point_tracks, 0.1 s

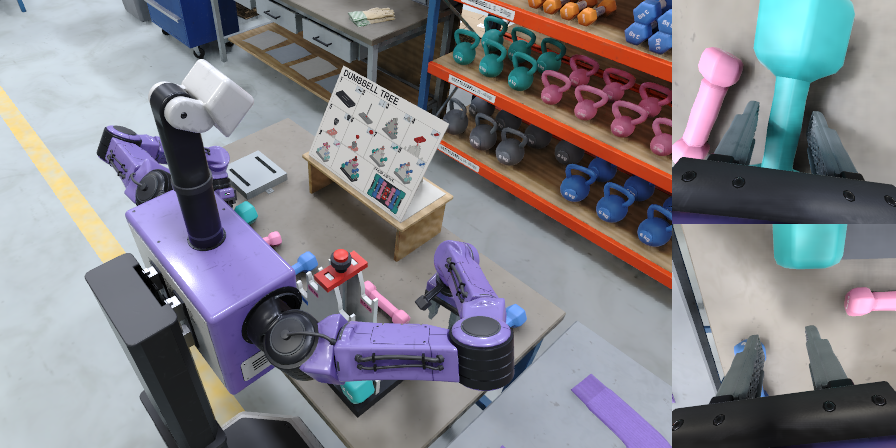R 256 226 1244, 1 72 70, -75 -45 48, 44. L -348 9 1649, 12 98 18, -60 -7 80, 50. Base. Camera 1181, -1 -72 -70
0: (449.4, 285.6, 1.160)
1: (453.7, 324.9, 1.228)
2: (431.0, 310.4, 1.259)
10: (219.1, 188.4, 1.627)
11: (220.3, 225.1, 1.677)
12: (230.0, 226.8, 1.621)
base: (0.000, 0.000, 0.000)

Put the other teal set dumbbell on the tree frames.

0: (449.3, 285.5, 1.160)
1: (453.6, 324.8, 1.229)
2: (431.0, 310.3, 1.259)
10: (219.1, 188.5, 1.627)
11: (222.8, 225.6, 1.662)
12: (227.5, 226.4, 1.635)
